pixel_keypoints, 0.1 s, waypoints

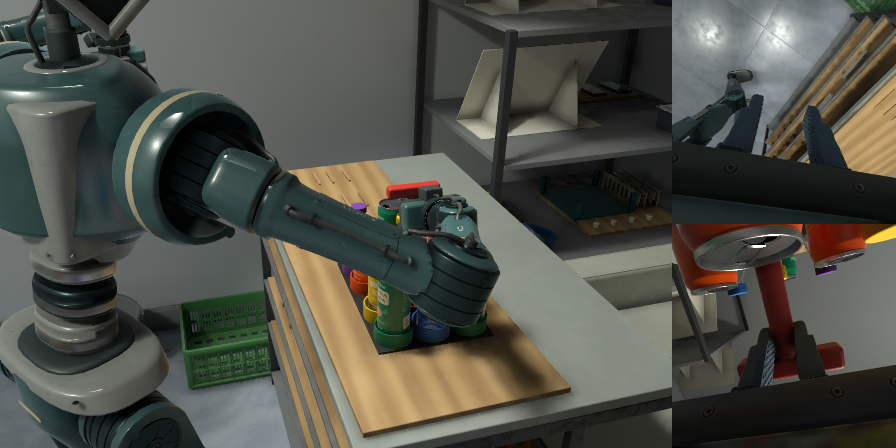R 144 -39 1233, -22 -20 95, -97 13 -19, 21. L -452 -248 1416, 2 89 46, 81 -28 51, 41. Base. Camera 763, -2 -89 -46

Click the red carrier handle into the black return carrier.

R599488501581468499570469502 L281242500302323499277330502 B500500500
